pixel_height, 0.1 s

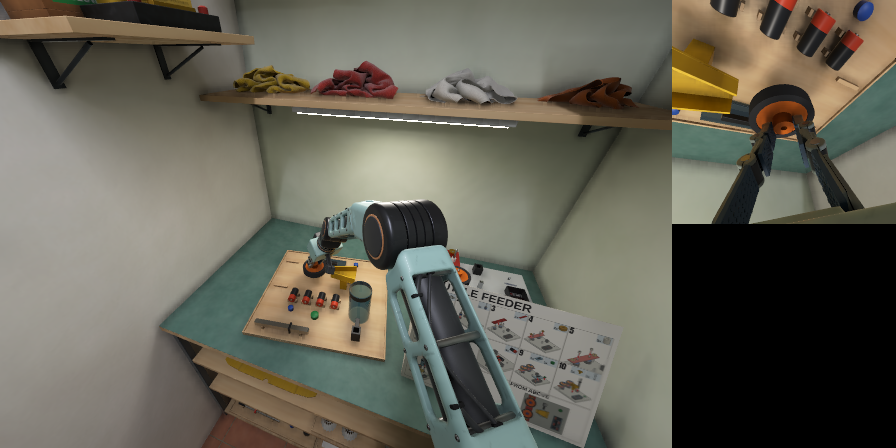R -77 634 685, -27 85 46, -86 0 -50, 27. Base. Camera 755, 0 56 83, 100 0 0

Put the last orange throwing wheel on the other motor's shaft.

R318250174500504500474 B500500500
